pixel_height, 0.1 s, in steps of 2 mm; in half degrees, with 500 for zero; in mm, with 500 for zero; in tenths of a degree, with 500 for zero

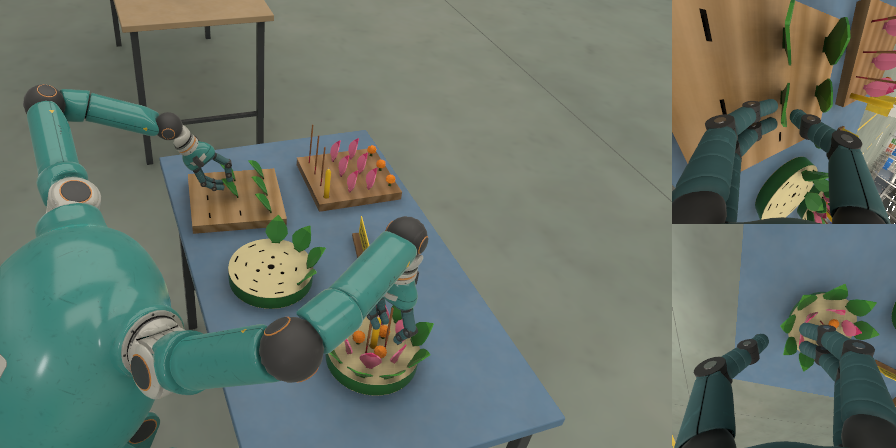R 179 996 873, 0 100 -1, -61 1 79, 34, tips 0 -26 146, 12 25 147, -12 25 147. L -228 1178 1549, 57 81 14, 79 -59 17, 13, tips 0 15 146, 12 -15 147, -12 -15 147. Base. Camera 2024, 5 65 76, 100 -8 0

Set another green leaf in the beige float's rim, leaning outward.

R388328514500500500499t500500500i500500500m500500500 L225181419500500500491t500494500i500505500m500505500 B500500500
